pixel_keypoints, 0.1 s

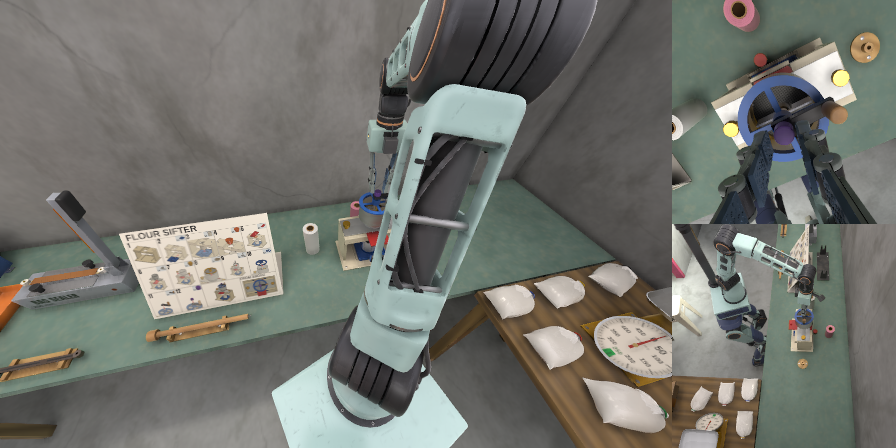R 130 -117 676, 0 71 71, 100 -2 2, 26. Base. Camera 728, 0 -69 -73

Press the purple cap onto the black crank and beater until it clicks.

R548385495534440498549440498
